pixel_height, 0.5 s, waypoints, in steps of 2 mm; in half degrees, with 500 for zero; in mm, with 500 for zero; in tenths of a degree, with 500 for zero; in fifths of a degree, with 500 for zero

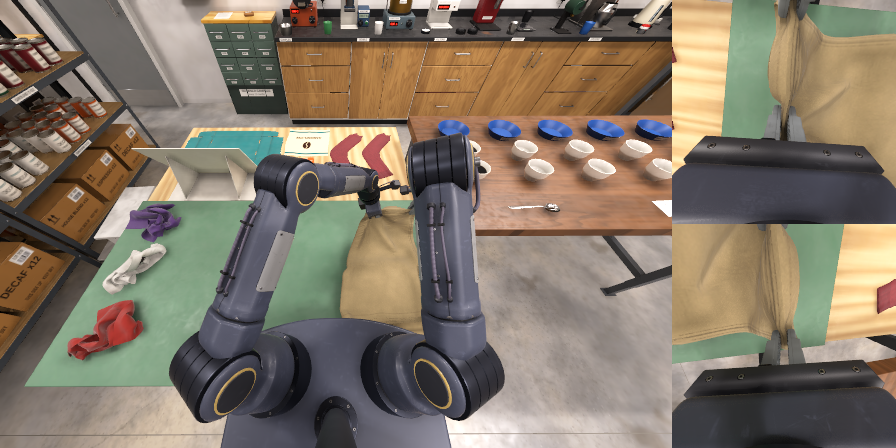R 287 667 529, -9 97 24, -9 -25 96, 10. L 155 673 518, 33 93 16, 8 14 -99, 8. Base. Head 0 55. Camera 1592, 0 82 57, 100 0 0

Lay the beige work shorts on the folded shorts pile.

R425210509520501502495 L384212509534500508497 B500500500
